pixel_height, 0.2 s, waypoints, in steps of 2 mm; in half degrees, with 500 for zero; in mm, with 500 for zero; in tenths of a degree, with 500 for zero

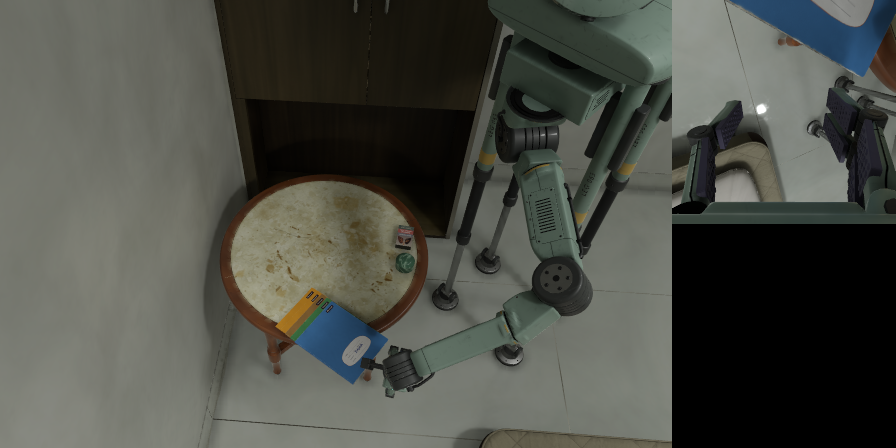R 144 1395 631, 2 92 39, 24 -39 89, 80. Base. Camera 1933, 0 79 62, 100 0 0

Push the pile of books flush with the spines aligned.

R390370268479527506514 B500500500
